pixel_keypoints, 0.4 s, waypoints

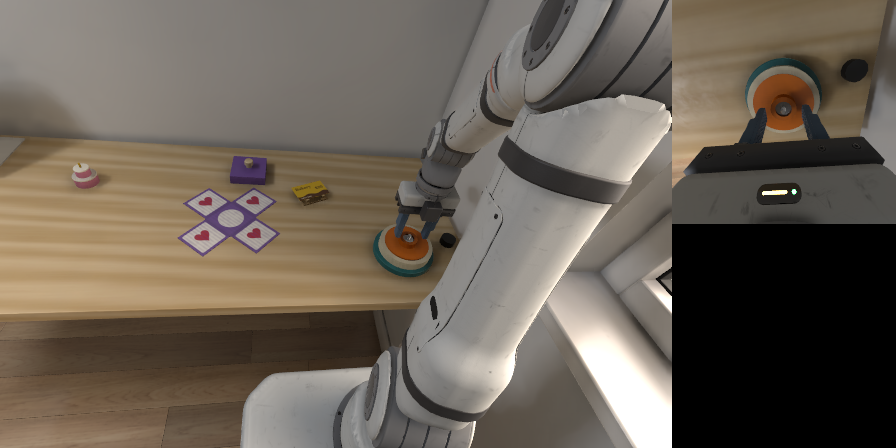R 165 17 731, -14 69 71, 99 6 14, 50. Camera 579, 14 -69 -71

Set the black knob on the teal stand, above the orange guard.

R606432487570490498602503479
